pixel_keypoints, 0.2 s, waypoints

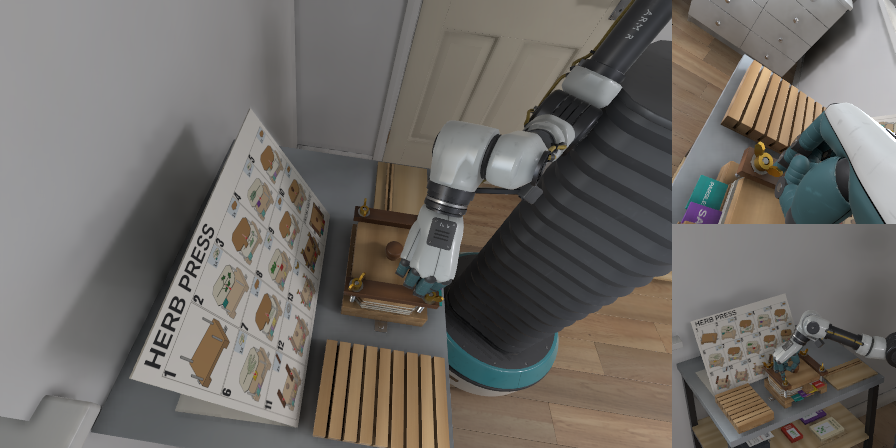R 145 99 547, -8 60 80, -26 76 -59, 0, tips 21 44 80, 16 56 127, 7 44 74, -10 41 66, -22 39 60. Base. Camera 608, 8 -59 -80

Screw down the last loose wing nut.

R614526517589576516588592516t500500500i505477491m500499501r500500501l500500500 B500500500
